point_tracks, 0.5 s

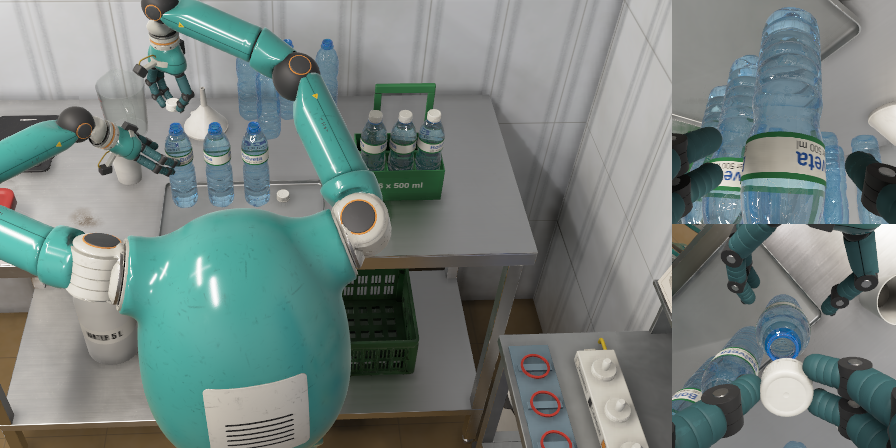R -348 -259 1781, -3 71 71, -80 -44 40, 23, tips 0 -21 145, 12 19 146, -12 20 146. L -385 -151 1849, 56 20 80, -60 -57 56, 71, tips 0 45 146, 12 -44 147, -12 -44 147. Base. Camera 1384, 3 -70 -71
0: (165.7, 53.4, 1.696)
1: (179.2, 105.1, 1.772)
2: (164.6, 97.5, 1.789)
3: (0.000, -0.021, 0.145)
4: (0.012, 0.019, 0.146)
5: (-0.012, 0.020, 0.146)
10: (119.3, 139.6, 1.752)
11: (151.1, 144.2, 1.874)
12: (171.1, 165.7, 1.823)
13: (0.000, 0.045, 0.146)
14: (0.012, -0.044, 0.147)
15: (-0.012, -0.044, 0.147)
base: (0.000, 0.000, 0.000)

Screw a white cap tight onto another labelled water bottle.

0: (165.8, 53.3, 1.696)
1: (176.8, 103.7, 1.775)
2: (167.3, 98.8, 1.786)
3: (0.000, -0.011, 0.142)
4: (0.012, 0.013, 0.143)
5: (-0.012, 0.012, 0.144)
10: (136.5, 138.7, 1.782)
11: (166.6, 143.1, 1.904)
12: (186.9, 164.4, 1.853)
13: (0.000, 0.044, 0.145)
14: (0.012, -0.044, 0.146)
